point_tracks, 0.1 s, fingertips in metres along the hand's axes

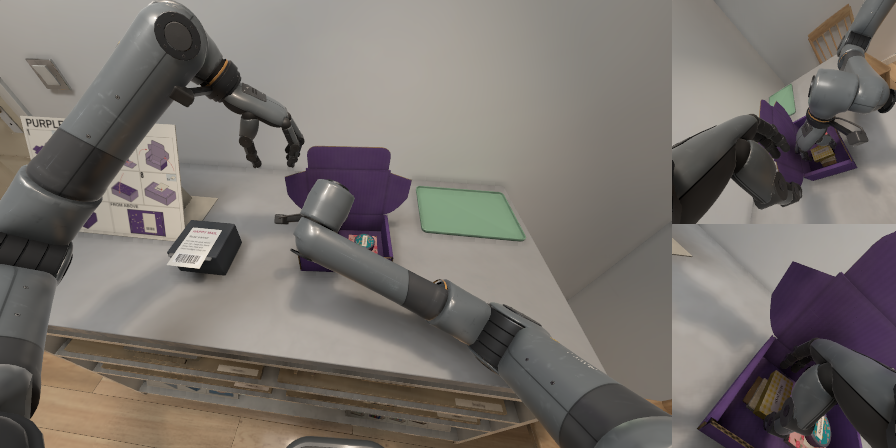R -23 27 645, 2 70 71, 3 -71 70, 73, tips 16 7 124, 28 93 125, 6 101 124, -17 93 121. L -121 -127 499, -5 67 74, -97 14 -19, 47, tips 17 -15 124, 26 -78 125, 6 -79 125, -15 -79 121. Base. Camera 1387, 0 -70 -71
0: (323.5, 196.9, 0.559)
1: (324.7, 248.3, 0.612)
2: (326.8, 220.7, 0.677)
3 thumb: (0.016, 0.007, 0.124)
4 index: (0.028, 0.093, 0.125)
5 middle: (0.006, 0.101, 0.124)
6 ring: (-0.017, 0.093, 0.121)
10: (262.7, 93.4, 0.410)
11: (254.8, 159.5, 0.493)
12: (290.0, 156.3, 0.505)
13 thumb: (0.017, -0.015, 0.124)
14 index: (0.026, -0.078, 0.125)
15 middle: (0.006, -0.079, 0.125)
16 ring: (-0.015, -0.079, 0.121)
base: (0.000, 0.000, 0.000)

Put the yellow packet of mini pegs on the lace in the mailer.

0: (322.4, 182.8, 0.529)
1: (324.8, 236.0, 0.587)
2: (325.8, 212.0, 0.642)
3 thumb: (0.017, 0.010, 0.124)
4 index: (0.027, 0.082, 0.125)
5 middle: (0.006, 0.088, 0.125)
6 ring: (-0.016, 0.082, 0.121)
10: (275.2, 103.1, 0.414)
11: (260.5, 162.0, 0.503)
12: (298.7, 163.0, 0.513)
13 thumb: (0.017, -0.011, 0.124)
14 index: (0.027, -0.081, 0.125)
15 middle: (0.006, -0.082, 0.125)
16 ring: (-0.016, -0.082, 0.121)
